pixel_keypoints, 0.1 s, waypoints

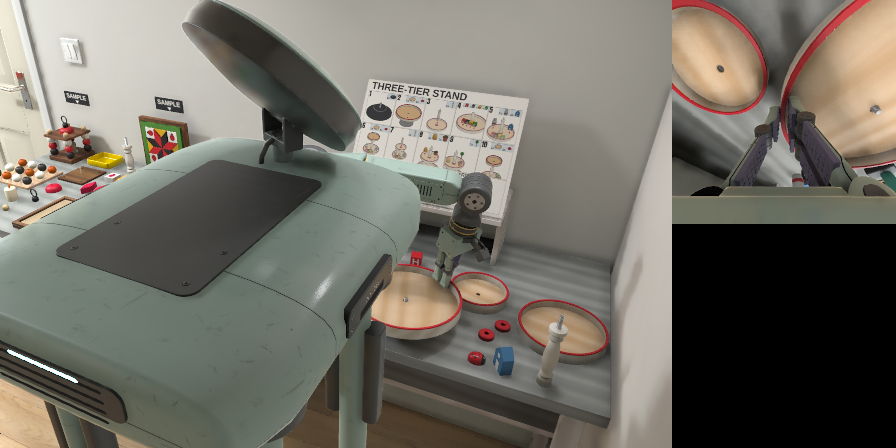R 261 125 1291, -14 77 62, -81 26 -52, 9. Base. Camera 816, 1 -87 -49

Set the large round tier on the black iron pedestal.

R622523502609578500604582503 B500500500
